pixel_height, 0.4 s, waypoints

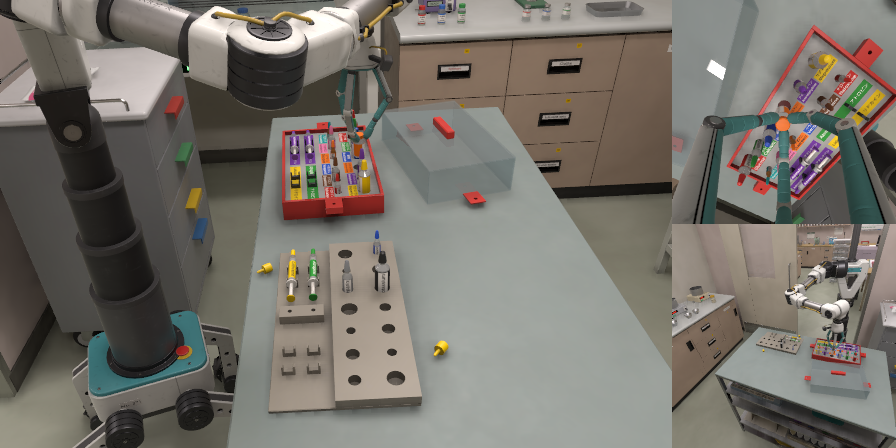R 26 520 1074, -1 100 0, -99 -1 -12, 15, tips 0 -14 198, 10 6 199, -14 8 199. Base. Camera 629, -2 57 82, 100 4 0

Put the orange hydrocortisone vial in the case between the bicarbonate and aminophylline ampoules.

R358142090500500500485t500507498i490494496m510494496 B500500500
